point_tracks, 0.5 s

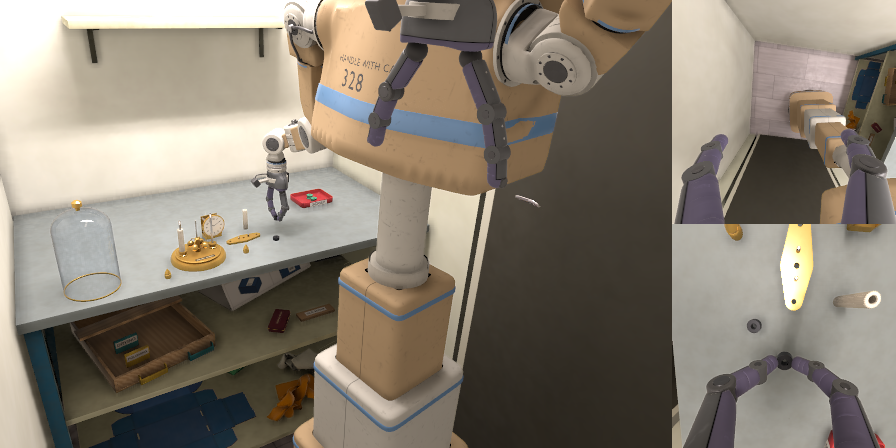R -183 -28 1566, -4 91 42, -62 -35 70, 14, tips 0 -15 145, 0 16 146. L 91 -71 482, -3 90 43, -65 -35 68, 126, tips 0 75 146, 0 -74 147. Base. Camera 1507, 4 -90 -43
0: (275.8, 177.7, 1.516)
1: (279.2, 216.0, 1.554)
2: (273.3, 212.2, 1.578)
3: (0.000, -0.015, 0.145)
4: (0.000, 0.016, 0.146)
10: (446.0, 13.8, 0.430)
11: (376.4, 132.3, 0.531)
12: (495.9, 170.2, 0.432)
13: (0.000, 0.075, 0.146)
14: (0.000, -0.074, 0.147)
base: (0.000, 0.000, 0.000)

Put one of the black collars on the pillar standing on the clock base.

0: (250.2, 159.3, 1.432)
1: (253.4, 199.4, 1.475)
2: (250.0, 197.2, 1.490)
3: (0.000, -0.004, 0.141)
4: (0.000, -0.001, 0.138)
10: (444.9, 14.4, 0.430)
11: (375.3, 132.9, 0.530)
12: (494.7, 171.1, 0.431)
